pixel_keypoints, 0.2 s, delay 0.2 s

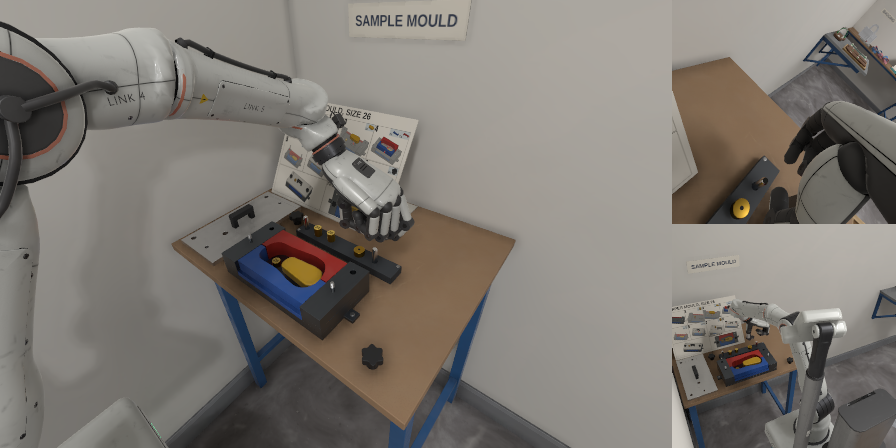R 77 26 679, 4 81 59, 89 24 -39, 21, tips 24 37 155, 24 96 156, 9 62 106, -14 57 94, -30 55 85. Base. Camera 525, -6 -80 -59

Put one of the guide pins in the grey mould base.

R539459524527526525548533523i500500500m500500500r499500500l500500500
